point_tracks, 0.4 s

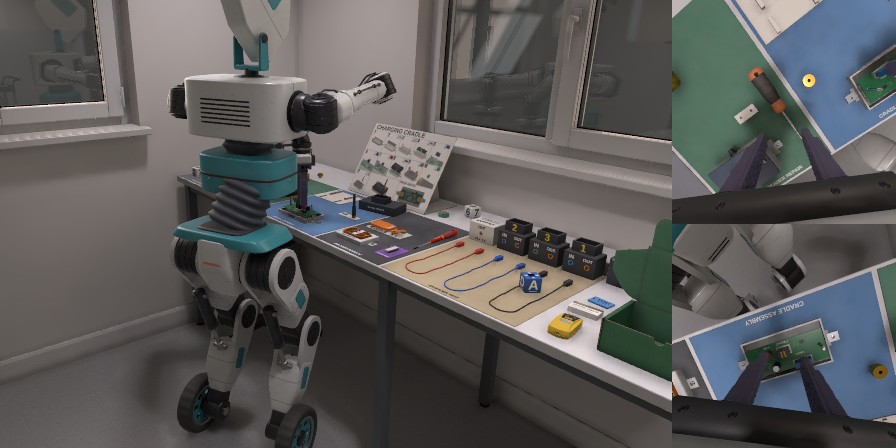R -118 -83 1946, 0 97 26, -21 -25 94, 55. L -250 -191 2133, -2 94 33, 22 32 -92, 57. Base. Camera 614, 2 -95 -32
0: (300.8, 165.2, 1.915)
1: (303.0, 201.5, 1.911)
2: (299.7, 197.0, 1.981)
10: (269.1, 142.2, 2.094)
11: (270.9, 175.7, 2.098)
12: (268.8, 170.9, 2.168)
base: (0.000, 0.000, 0.000)

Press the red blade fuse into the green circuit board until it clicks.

0: (301.8, 170.9, 1.906)
1: (303.6, 207.5, 1.913)
2: (300.2, 200.8, 1.982)
10: (269.1, 142.3, 2.094)
11: (270.9, 175.7, 2.098)
12: (268.7, 170.9, 2.169)
